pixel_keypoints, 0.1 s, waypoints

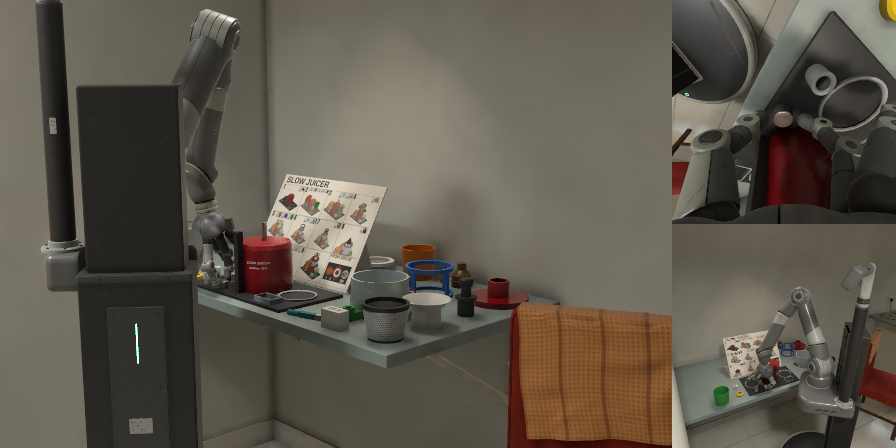R -298 138 2311, 20 96 18, 30 -24 92, 38, tips 0 -32 176, 30 123 159, 0 29 178, -30 124 157. Base. Camera 1317, -1 -98 -17

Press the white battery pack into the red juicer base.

R375469494381539496388531493t500499499i500502498m500500500r500501499 B499500500
